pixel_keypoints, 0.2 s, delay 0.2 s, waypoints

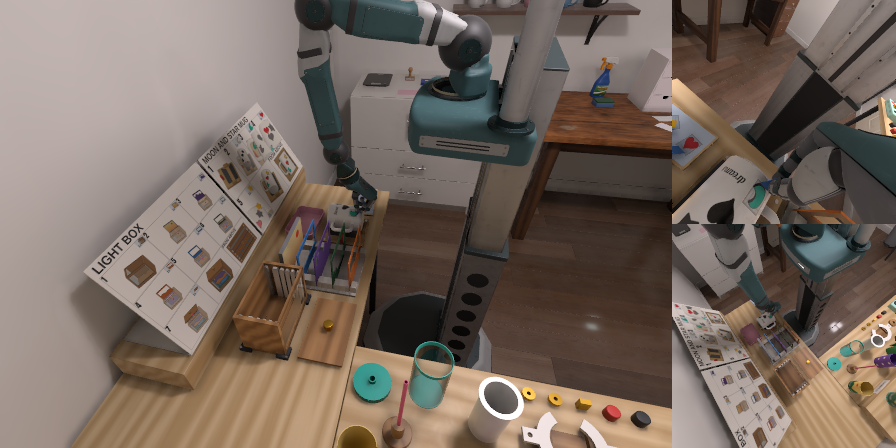R 78 -48 1164, -17 66 73, 96 28 -3, 0, tips 15 41 124, 17 51 125, 6 45 63. Base. Camera 849, -5 -76 -65

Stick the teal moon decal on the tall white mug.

R531436502519476502527479502t502514495i502487495m500499501 B500500500
